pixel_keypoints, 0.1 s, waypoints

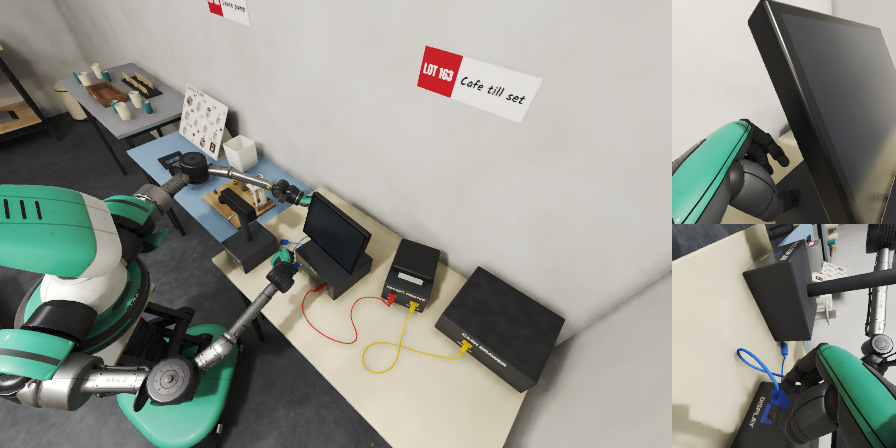R -153 153 1059, 42 24 87, -67 -57 48, 6, tips 15 32 123, 16 61 124, 6 45 63, -10 42 56, -22 41 51. L -31 -1 1139, 43 87 23, -90 40 18, 15, tips 15 -26 124, 15 -67 125, 7 -43 74, -10 -40 66, -22 -39 59. Base. Camera 963, 2 -68 -74

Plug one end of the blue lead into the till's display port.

R440560525459569525457566520t503530487i505471486m500500500r500500500l500500500 L477459506488503505494499507t500500500i500500500m500500500r500500500l500500500 B500500500
